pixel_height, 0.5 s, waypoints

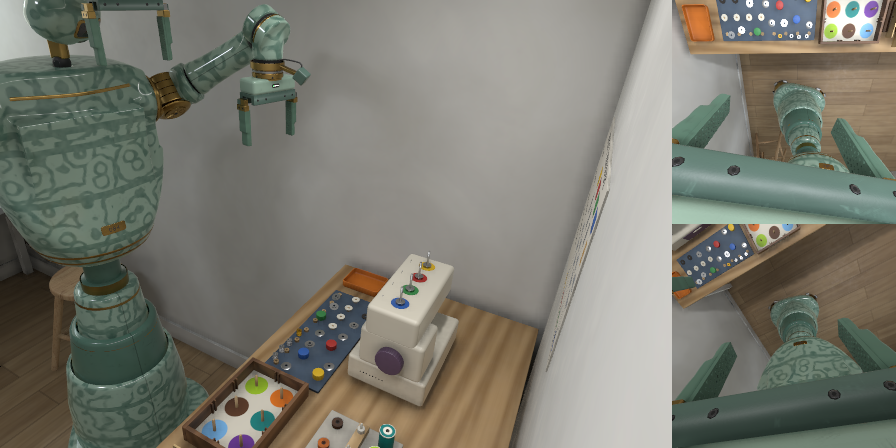R -351 135 870, 4 100 -4, -68 0 -73, 110. L -131 302 981, 0 100 -1, -68 0 -73, 110. Base. Camera 847, 2 46 89, 100 -4 0

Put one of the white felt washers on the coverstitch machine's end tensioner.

R134055712 L268133545501500500500 B559482524
